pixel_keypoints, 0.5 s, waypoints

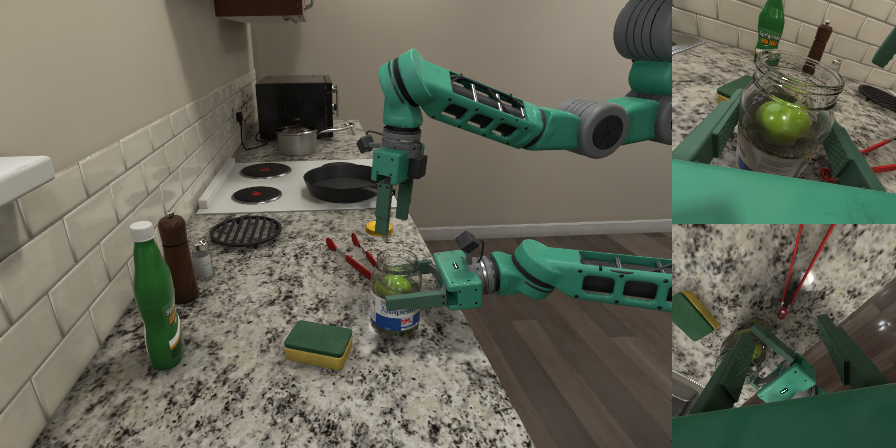R 102 -3 782, -5 92 39, 53 -31 79, 74. L 86 105 718, -99 13 4, -1 -40 92, 83. Base. Camera 459, -2 -92 -40

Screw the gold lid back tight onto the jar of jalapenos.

R555390617528482637571473586 L622578500548573490553614511 B500500500
